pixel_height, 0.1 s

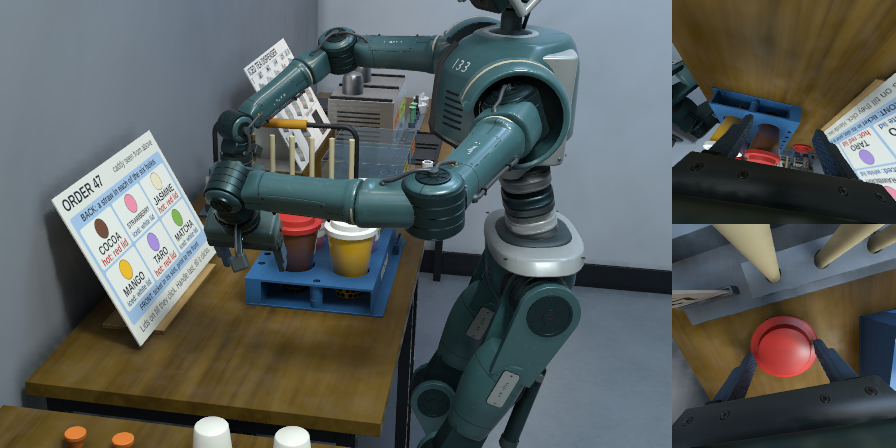R -202 739 1836, 0 100 1, 98 0 -18, 80. L -126 623 1363, 12 82 56, -98 1 19, 83. Base. Camera 769, 1 38 93, 100 -1 0

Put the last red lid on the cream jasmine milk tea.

R238221022501500501497 L253260147 B500500500
